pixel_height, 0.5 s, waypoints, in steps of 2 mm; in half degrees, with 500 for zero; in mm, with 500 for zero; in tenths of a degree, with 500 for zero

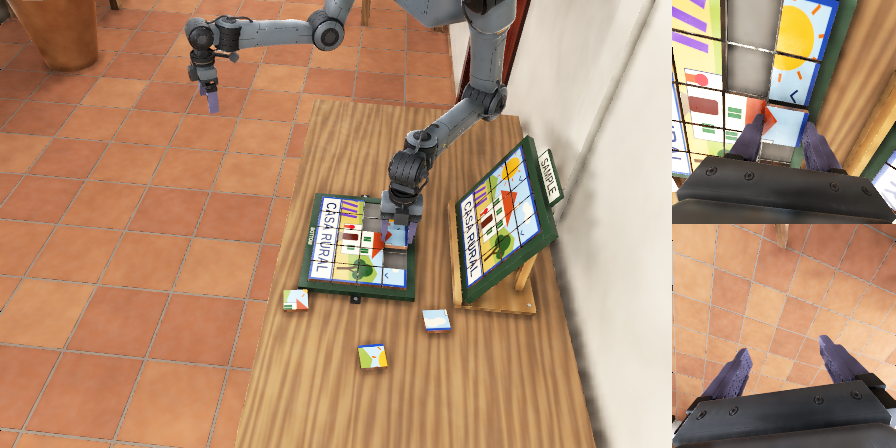R -349 931 1450, 0 100 0, 41 0 -91, 94. L 181 985 956, 0 100 0, 100 0 -9, 54. Base. Camera 1873, 2 71 71, 100 -3 0

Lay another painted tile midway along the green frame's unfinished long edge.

R208099471 L395237438500501500490 B500500500
